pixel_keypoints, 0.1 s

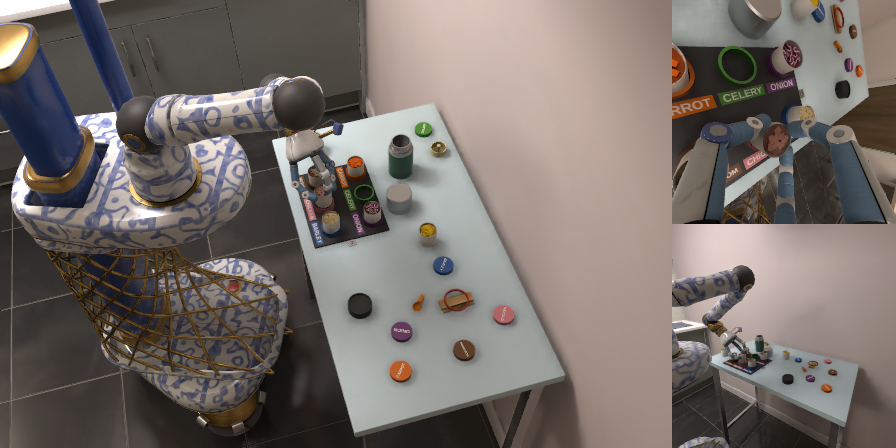R -25 -78 1715, 44 87 21, -53 44 -72, 29, tips 0 -26 147, 11 7 142, -24 17 147. Camera 2139, -6 -59 -80

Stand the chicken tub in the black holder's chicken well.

R465382504493446501484455507t500511496i500499500m509485495
